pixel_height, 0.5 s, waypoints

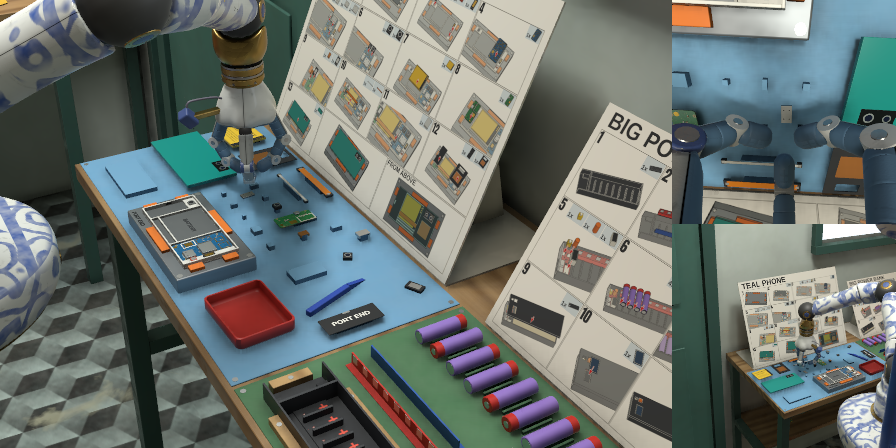R -127 680 1217, 3 100 -1, -3 1 100, 21, tips 0 -20 133, 16 9 133, -16 9 133. Base. Camera 717, 0 53 85, 100 0 0

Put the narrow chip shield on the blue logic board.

R250183018502499502499t500502500i499500500m499500500
